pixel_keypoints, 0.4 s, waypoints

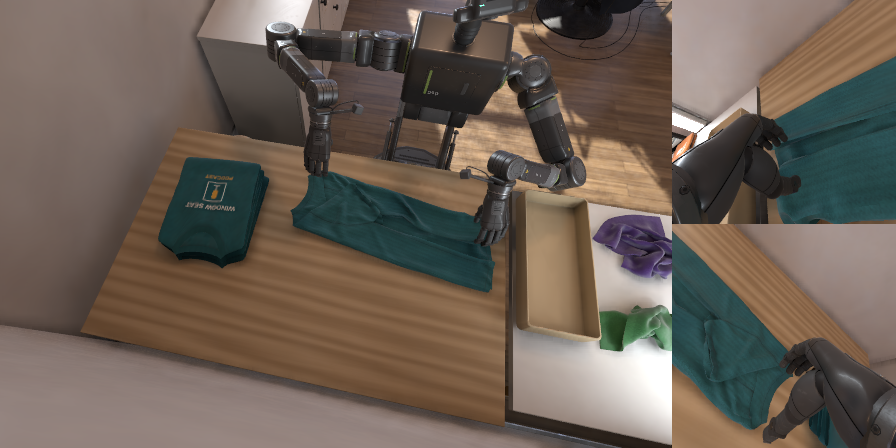R -34 -187 1074, 2 34 94, -14 93 -33, 80, tips 9 -18 120, 21 78 126, 4 75 126, -12 79 122, -28 80 110. L 437 19 1060, 1 44 90, 9 -90 43, 56, tips 15 -11 124, 21 -82 125, 4 -82 125, -12 -83 121, -28 -85 109. Base. Camera 1070, -1 -40 -92

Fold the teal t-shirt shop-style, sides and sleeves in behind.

R488378501493392499488430502t505510504i500500501m500502500r500500500l500501500 L656481497640494496642523500t500497500i500502500m500502500r500502500l500502500 B499500500
